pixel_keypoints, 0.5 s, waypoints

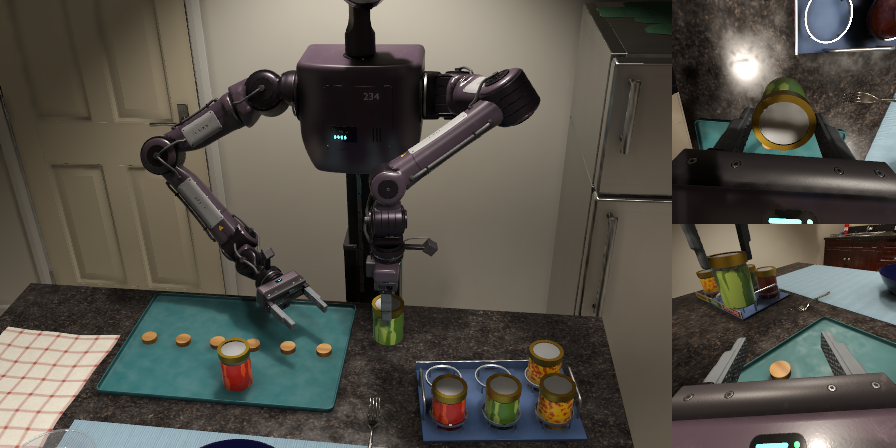R -66 207 1672, 65 52 -55, -75 36 -55, 84. L 112 172 1574, 4 87 50, -16 50 -85, 69. Base. Camera 1101, -4 -87 -49

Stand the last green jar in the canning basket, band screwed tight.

R360615485407648484371676486 L651573456647663460647629455 B500500500
